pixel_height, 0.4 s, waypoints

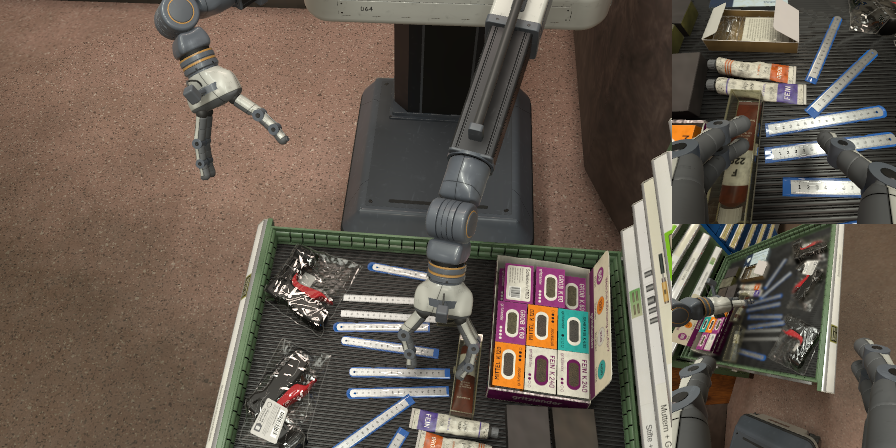R -220 930 807, 38 66 -65, -91 41 -11, 126, tips 0 -75 146, 12 74 147, -12 74 147. L 89 1132 509, -11 76 -64, -98 3 21, 64, tips 0 41 146, 12 -39 147, -12 -41 146. Camera 1185, -6 82 58, 100 7 0

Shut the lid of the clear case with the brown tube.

R268176231487470509500 L438345076503498502499i500500500m500503502
